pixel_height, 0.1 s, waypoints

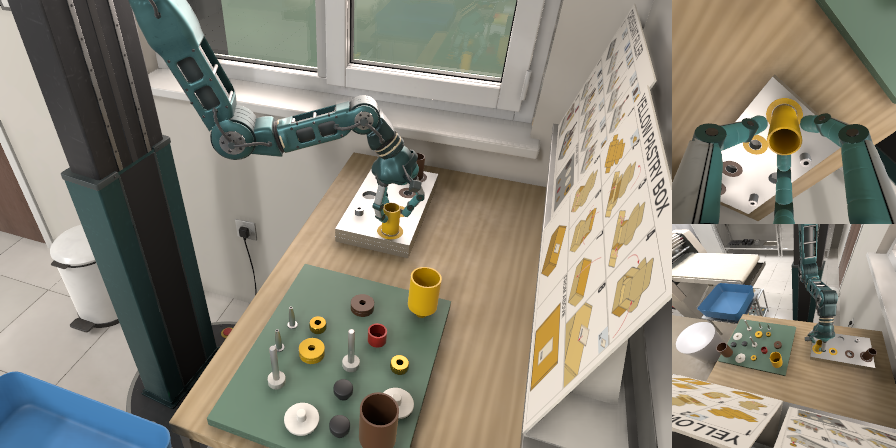R 123 706 959, 0 100 0, -99 0 15, 45, tips 0 -31 152, 27 16 152, -27 15 152. Base. Camera 810, 0 61 79, 100 1 0

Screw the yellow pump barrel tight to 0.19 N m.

R391209104500501500491t500504500i496498500m504498500 B500500500
